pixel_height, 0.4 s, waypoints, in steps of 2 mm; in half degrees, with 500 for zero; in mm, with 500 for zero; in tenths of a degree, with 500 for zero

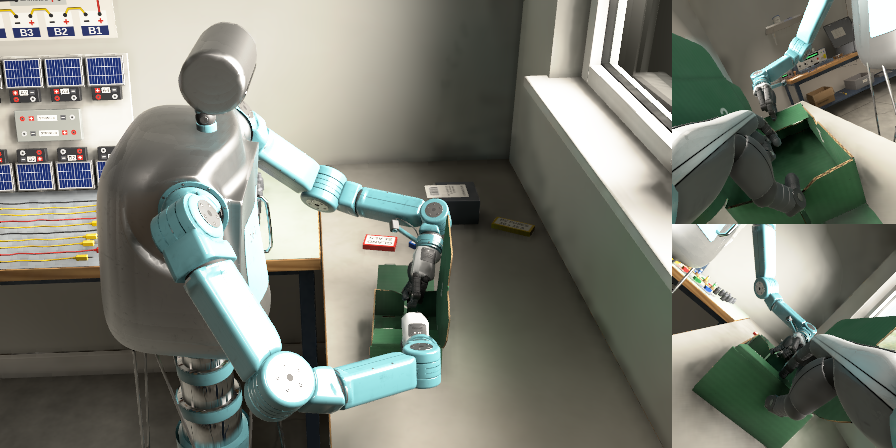R 134 1020 1340, 5 83 55, 6 -56 83, 18, tips 15 23 124, 15 69 126, 7 43 73. L 134 1033 1499, -36 88 -30, -7 30 95, 30, tips 16 -16 107, 16 -79 108, 7 -43 74. Base. Camera 1898, -1 48 88, 100 2 0

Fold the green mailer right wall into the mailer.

R411348433495500501484t501507499i501493499m500501500 L404309427498500501501t497502499i500500500m500500499 B500500500
